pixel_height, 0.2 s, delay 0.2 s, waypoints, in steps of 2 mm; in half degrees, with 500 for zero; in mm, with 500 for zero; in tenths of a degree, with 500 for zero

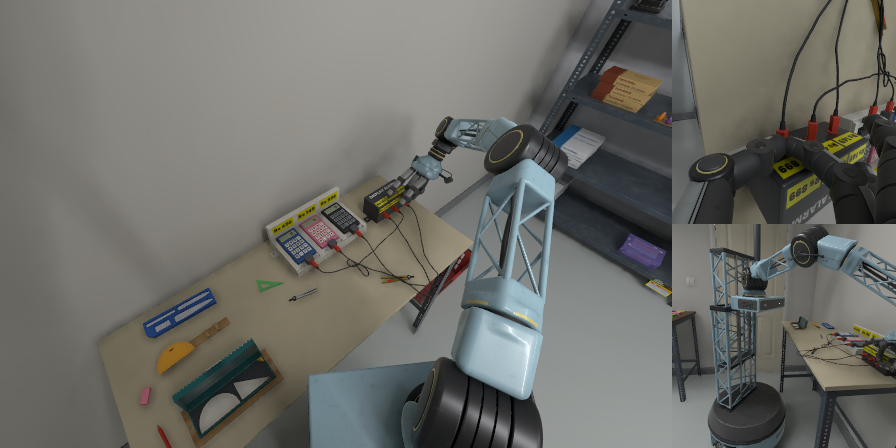R 275 819 825, -46 81 -36, -63 -58 -52, 0, tips 0 -9 172, 30 95 176, 0 7 175, -30 95 176. Base. Camera 1737, 0 76 65, 100 0 0

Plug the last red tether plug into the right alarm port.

R407198458499499499500t500497500i500517491m500497498r500517491 B500500500
